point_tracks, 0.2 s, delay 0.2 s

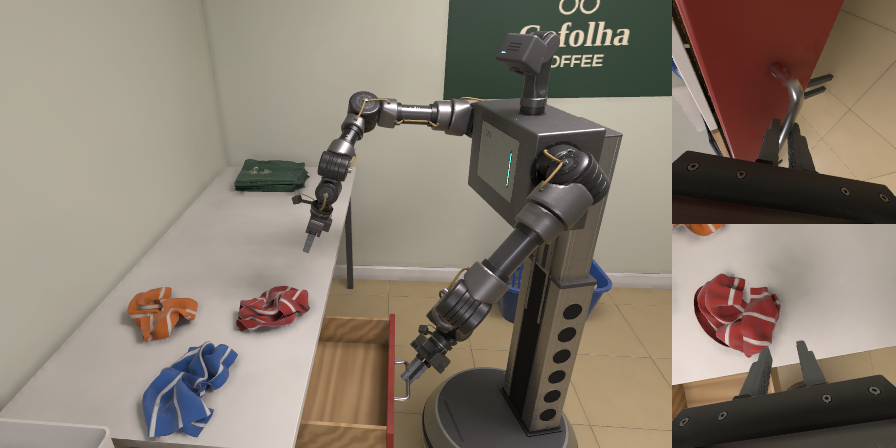R -91 69 1492, -33 82 47, 10 -46 88, 34. L 205 441 1331, -69 72 -5, 68 68 26, 12. Base. Camera 1723, -4 -89 -46
0: (318.6, 213.3, 1.436)
1: (305.5, 248.5, 1.468)
2: (308.1, 240.2, 1.516)
10: (435.2, 346.2, 1.337)
11: (410.2, 380.1, 1.335)
12: (403.1, 373.6, 1.327)
base: (0.000, 0.000, 0.000)

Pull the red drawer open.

0: (319.0, 213.1, 1.435)
1: (305.9, 248.3, 1.467)
2: (308.5, 240.0, 1.514)
10: (440.6, 347.0, 1.334)
11: (414.3, 379.9, 1.329)
12: (409.8, 375.7, 1.324)
